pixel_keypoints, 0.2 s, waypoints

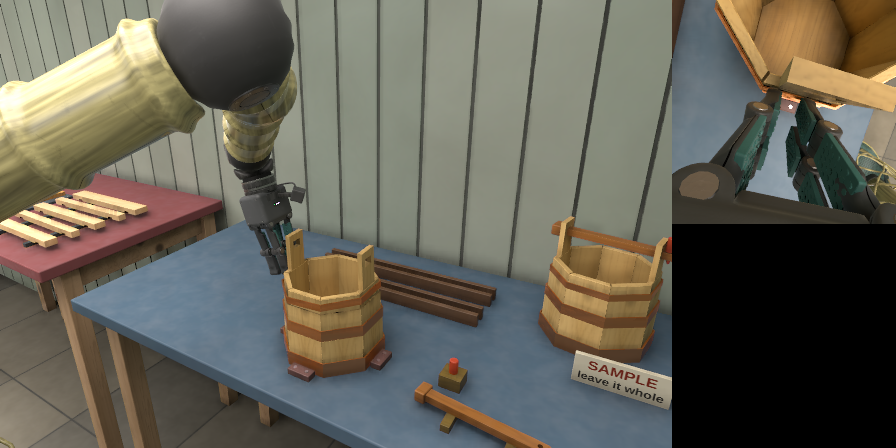R -101 76 948, 27 94 21, -54 33 -78, 17. Camera 563, -3 -93 -37

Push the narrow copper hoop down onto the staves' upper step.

R426459500450543498440552503
